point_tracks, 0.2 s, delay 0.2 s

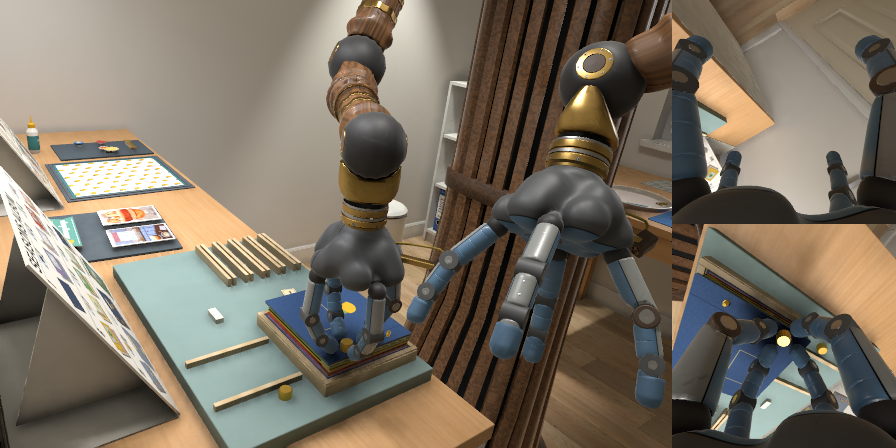R 17 163 746, -10 92 38, -90 7 -42, 30, tips 0 -25 179, 24 0 179, -1 24 179, -25 0 179. L 183 118 513, -33 94 -10, 84 24 -48, 195, tips 0 110 179, 110 0 179, 0 -110 179, -110 0 179. Base. Camera 531, 10 -92 -38
0: (356.7, 262.4, 0.701)
1: (362.1, 334.5, 0.757)
2: (330.9, 340.3, 0.736)
3: (0.000, -0.025, 0.179)
4: (0.024, 0.000, 0.179)
5: (-0.001, 0.024, 0.179)
6: (-0.025, 0.000, 0.179)
10: (556.2, 228.6, 0.526)
11: (645.4, 386.5, 0.461)
12: (420.4, 308.5, 0.565)
13: (0.000, 0.110, 0.179)
14: (0.110, 0.000, 0.179)
15: (0.000, -0.110, 0.179)
16: (-0.110, 0.000, 0.179)
base: (0.000, 0.000, 0.000)

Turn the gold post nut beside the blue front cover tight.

0: (355.7, 262.6, 0.701)
1: (350.9, 328.2, 0.769)
2: (341.3, 347.0, 0.724)
3: (0.000, -0.024, 0.178)
4: (0.025, 0.000, 0.179)
5: (-0.001, 0.024, 0.178)
6: (-0.025, 0.000, 0.178)
10: (556.3, 228.6, 0.526)
11: (645.5, 386.4, 0.461)
12: (420.5, 308.5, 0.565)
13: (0.000, 0.111, 0.179)
15: (0.000, -0.109, 0.179)
